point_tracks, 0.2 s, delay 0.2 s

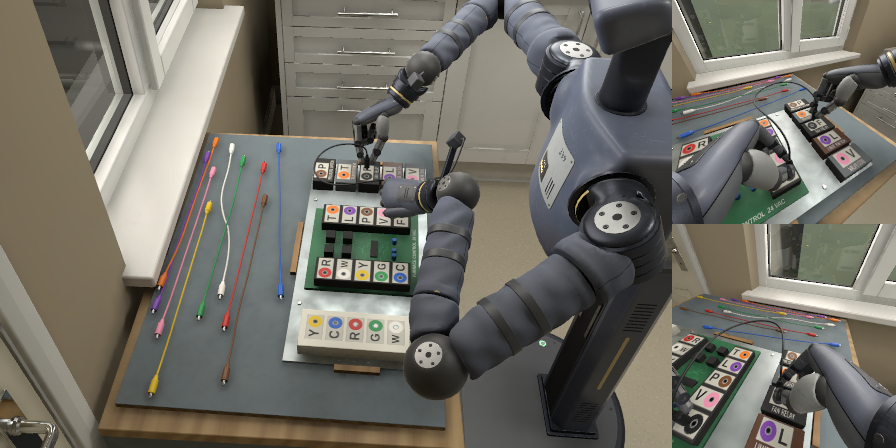R 71 -143 1381, -5 97 23, -100 -6 6, 0, tips 15 39 124, 15 60 127, 6 45 63, -10 43 56, -22 41 51. L 136 -51 1290, 14 18 98, 97 17 -17, 0, tips 15 -37 125, 16 -58 127, 7 -46 63, -10 -43 56, -22 -42 51. Base. Camera 977, 1 -70 -71
0: (370.9, 101.2, 1.354)
1: (372.0, 157.4, 1.380)
2: (362.8, 156.9, 1.381)
3: (0.015, 0.039, 0.124)
4: (0.015, 0.060, 0.127)
5: (0.006, 0.045, 0.063)
6: (-0.010, 0.043, 0.056)
7: (-0.022, 0.041, 0.051)
10: (399.7, 184.2, 1.173)
11: (406.7, 198.9, 1.289)
12: (397.0, 197.3, 1.292)
13: (0.015, -0.037, 0.125)
14: (0.016, -0.058, 0.127)
15: (0.007, -0.046, 0.063)
16: (-0.010, -0.043, 0.056)
17: (-0.022, -0.042, 0.051)
base: (0.000, 0.000, 0.000)

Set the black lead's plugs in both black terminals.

0: (371.8, 105.5, 1.363)
1: (371.8, 161.3, 1.390)
2: (362.7, 160.6, 1.391)
3: (0.016, 0.054, 0.118)
4: (0.018, 0.042, 0.121)
6: (-0.010, 0.042, 0.056)
10: (401.9, 187.8, 1.178)
11: (406.4, 202.0, 1.294)
12: (396.7, 200.0, 1.297)
13: (0.017, -0.053, 0.119)
14: (0.019, -0.041, 0.121)
